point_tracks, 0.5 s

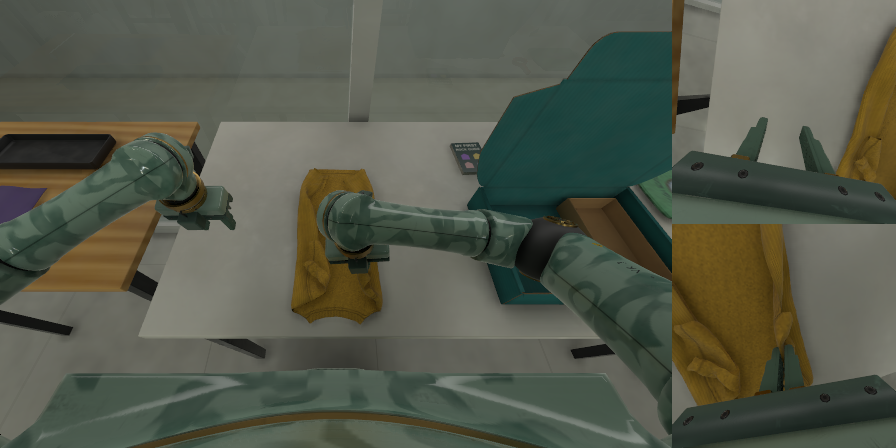R 58 85 554, 19 44 88, 98 -8 -17, 4. L -252 0 549, -1 38 92, 100 -1 1, 45. Base. Head 0 57. Camera 564, 0 -54 -84
0: (355.1, 241.1, 0.449)
1: (356.2, 262.5, 0.556)
2: (367.5, 261.9, 0.552)
10: (187.9, 195.9, 0.438)
11: (232.5, 222.9, 0.549)
12: (201.7, 223.1, 0.549)
base: (0.000, 0.000, 0.000)
head: (0.000, 1.000)

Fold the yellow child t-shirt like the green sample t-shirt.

0: (338.9, 246.3, 0.464)
1: (344.6, 266.0, 0.571)
2: (354.8, 265.4, 0.567)
10: (187.9, 196.0, 0.438)
11: (232.5, 222.9, 0.549)
12: (201.8, 223.2, 0.548)
head: (0.000, 0.998)
